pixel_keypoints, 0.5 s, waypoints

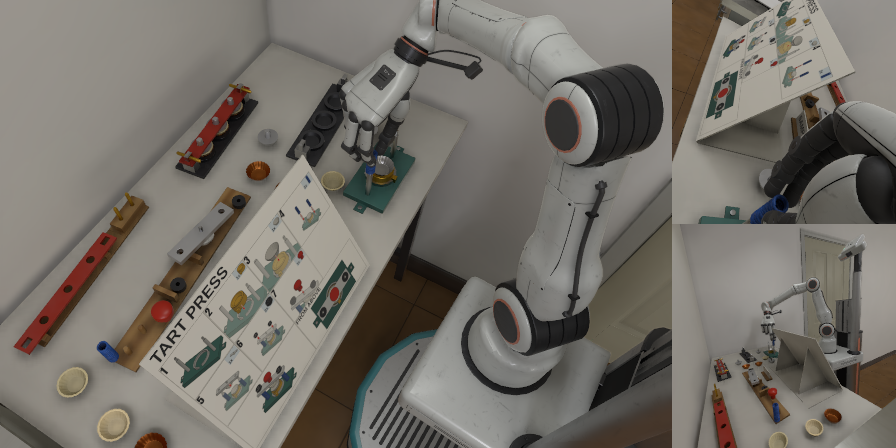R 75 -144 1059, -4 58 82, -78 49 -38, 12, tips 21 49 176, 33 82 178, 9 83 177, -14 59 83, -30 58 75. Base. Camera 973, 2 -53 -84

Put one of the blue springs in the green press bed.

R542355547538413541531420546t501505498i500499499m500498499r500501499l500500500 B500500500
